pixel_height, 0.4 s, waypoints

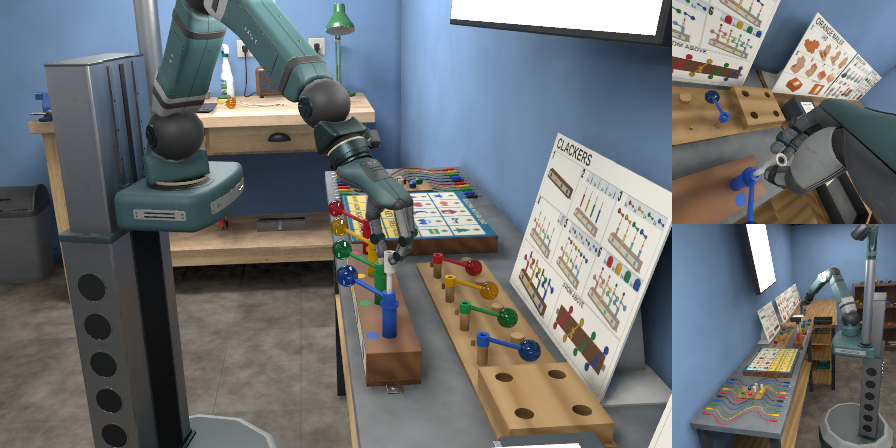R 70 352 914, 4 100 -3, 63 -5 -78, 16, tips 15 30 124, 24 60 125, 7 61 125. Base. Camera 541, -1 32 95, 100 2 0

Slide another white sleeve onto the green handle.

R398203240498483504524t500489500i500513500m500513500 B500500500
